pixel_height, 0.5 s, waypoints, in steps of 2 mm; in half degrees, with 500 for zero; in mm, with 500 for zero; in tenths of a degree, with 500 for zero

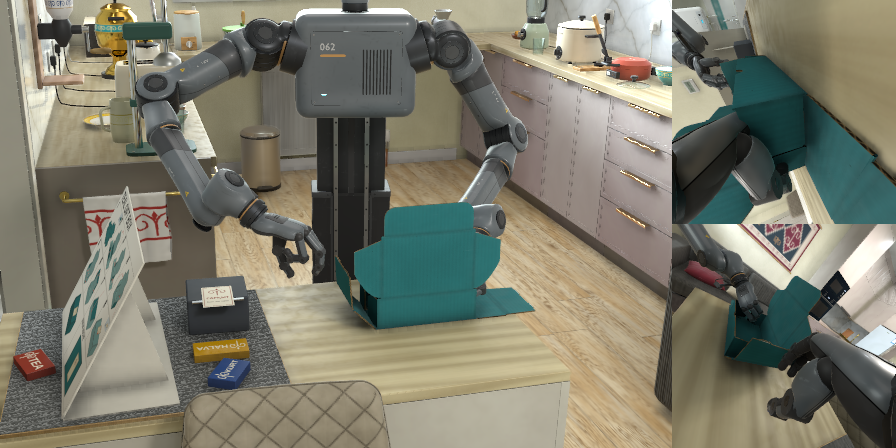R -67 693 1647, 27 96 -7, 91 -28 -30, 43, tips 17 17 124, 26 77 125, 6 77 124, -13 40 67. L 276 773 1673, 21 48 -85, 97 -1 23, 0, tips 14 -32 108, 24 -47 106, 6 -45 63, -14 -43 56. Base. Camera 1686, 0 34 94, 100 0 0

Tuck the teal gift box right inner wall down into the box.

R314275487499496498499t500500500i500501500m500499500r500500500 L468303451496500498500t508474485i499516488m500500501r500500500
